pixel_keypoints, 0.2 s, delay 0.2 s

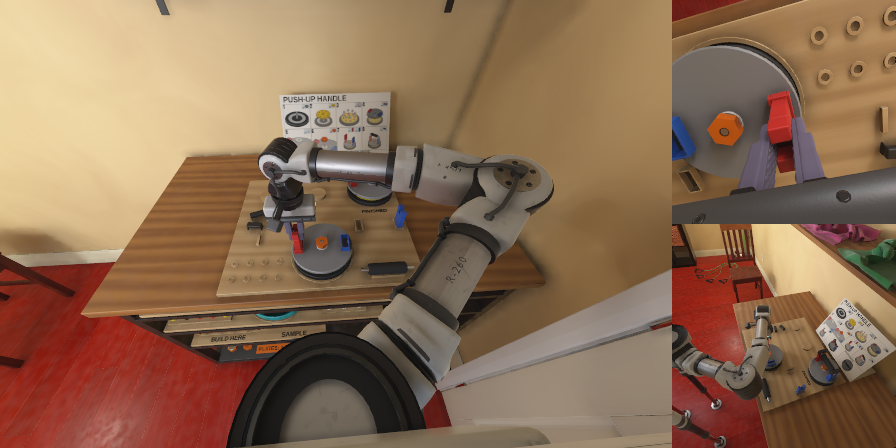R -104 28 588, 0 66 75, -100 4 -3, 16. Base. Head -4 49. Camera 570, 0 -66 -75

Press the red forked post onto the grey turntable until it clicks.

R454462496464513496456514496 B500500500
